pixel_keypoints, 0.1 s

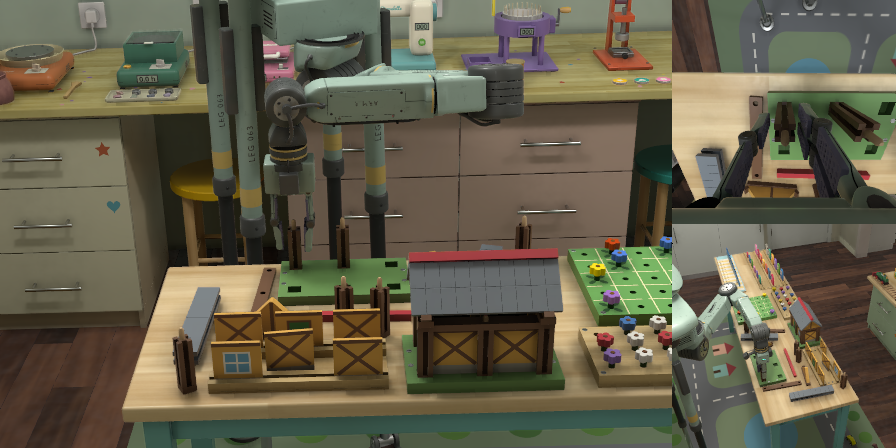R -73 24 1789, 4 91 41, 100 -4 -2, 36. Base. Camera 831, -3 -91 -41

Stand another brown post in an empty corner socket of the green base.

R452403494440501494472499494
